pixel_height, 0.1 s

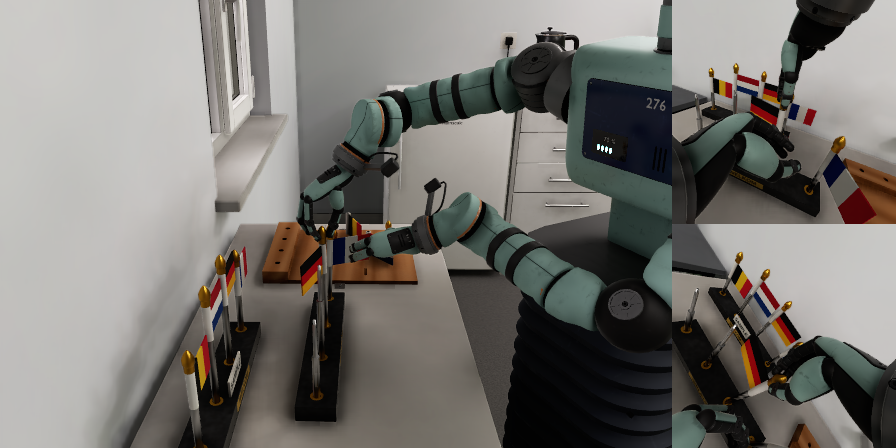R -27 387 896, 1 100 0, -97 1 -23, 9, tips 12 29 104, 20 49 105, 5 50 105. L 39 436 928, -49 53 69, 82 0 58, 13, tips 13 -27 104, 18 -52 106, 4 -52 105. Base. Camera 589, 0 38 92, 100 1 0

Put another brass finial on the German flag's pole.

R321233199501548501491t502511497i499495498m500495499 L360249153500500500501t500500500i500500500m500500500 B500500500
